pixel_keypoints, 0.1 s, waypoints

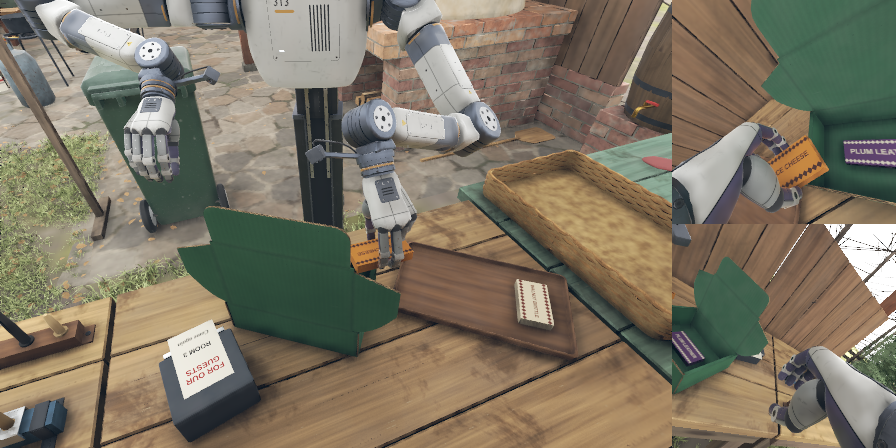R -318 -100 677, 4 93 36, 8 36 -93, 35, tips 15 22 124, 21 72 126, 4 72 125, -13 72 122, -27 74 109. L 79 46 651, 2 75 66, -32 -62 72, 52, tips 15 -13 125, 24 -80 125, 7 -80 125, -10 -43 56, -22 -41 51. Base. Camera 605, -2 -75 -66

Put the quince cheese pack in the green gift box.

R320322500338417497330426505t500499500i500500500m500500501r500500500l500500500 L485496514489551506487586519t501488499i500506499m500505499r500500500l501501501 B500499500
